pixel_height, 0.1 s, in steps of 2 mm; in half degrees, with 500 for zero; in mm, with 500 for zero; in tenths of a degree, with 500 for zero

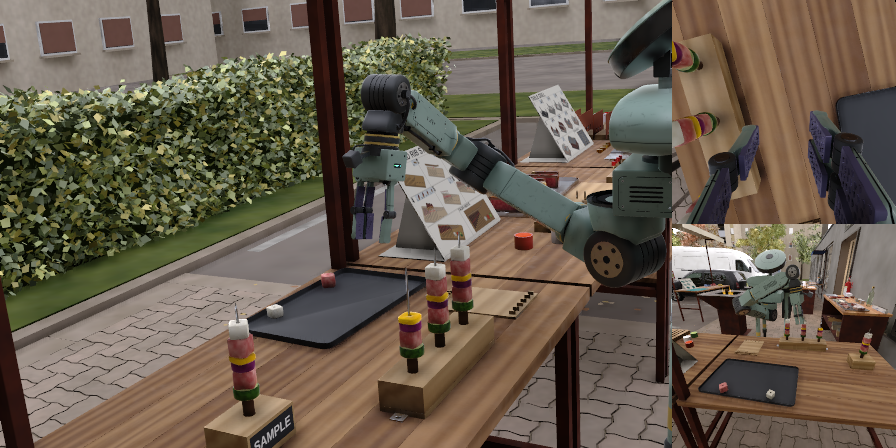R 36 370 1396, -17 97 -16, -70 0 72, 43. Base. Camera 1437, -2 24 97, 100 9 0

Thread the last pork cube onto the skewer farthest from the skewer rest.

R366233524500510501500 B500500500
